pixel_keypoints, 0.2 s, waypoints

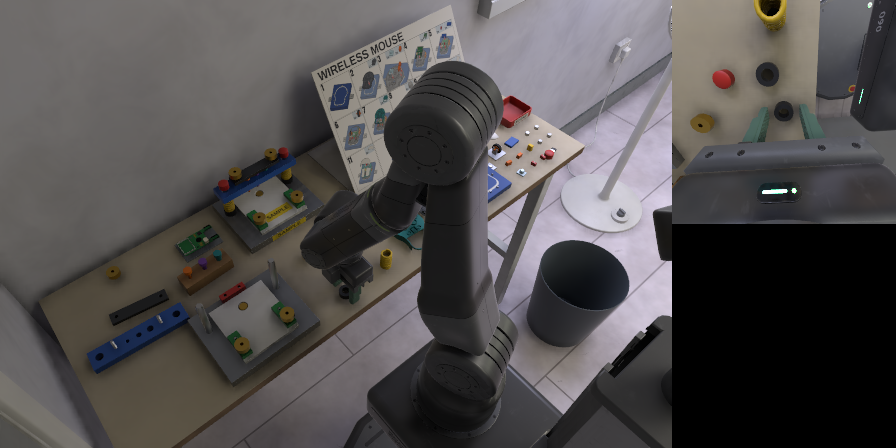R 20 131 1089, 3 63 78, 62 60 -51, 44. Base. Camera 945, -2 -63 -77

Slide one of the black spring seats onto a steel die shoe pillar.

R508543499505589490513601509 B500500500
